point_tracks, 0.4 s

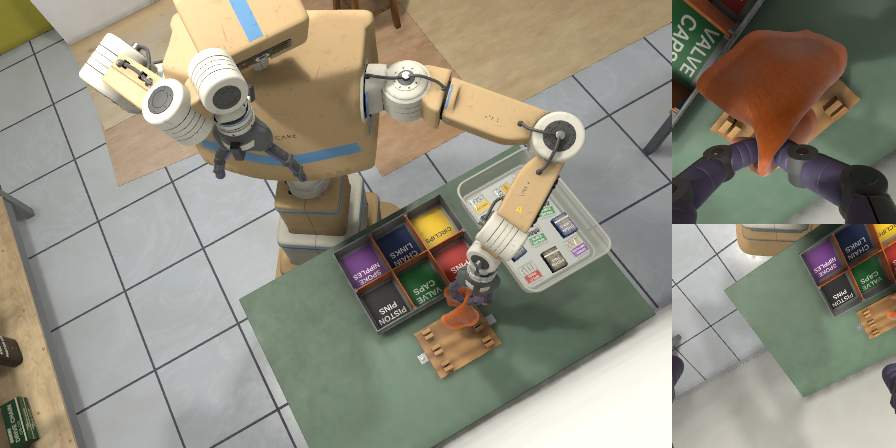R -132 -87 947, 12 45 88, 99 5 -16, 126, tips 0 -74 146, 0 74 147. L 317 182 1278, 6 55 83, 94 25 -23, 1, tips 0 -2 143, 0 -20 144. Base. Camera 1440, -13 -37 -92
0: (240.4, 131.5, 0.841)
1: (219.4, 171.6, 0.958)
2: (300.3, 174.4, 0.935)
3: (0.000, -0.074, 0.146)
4: (0.000, 0.074, 0.147)
10: (478.1, 276.5, 1.178)
11: (474.4, 301.6, 1.275)
12: (465.3, 299.1, 1.280)
13: (0.000, -0.002, 0.143)
14: (0.000, -0.020, 0.144)
base: (0.000, 0.000, 0.000)

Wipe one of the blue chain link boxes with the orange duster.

0: (240.2, 131.6, 0.841)
1: (219.2, 171.8, 0.958)
2: (300.0, 174.6, 0.935)
10: (532.4, 247.4, 1.179)
11: (525.3, 269.5, 1.283)
12: (516.7, 267.3, 1.288)
13: (0.000, -0.026, 0.126)
14: (0.000, 0.018, 0.123)
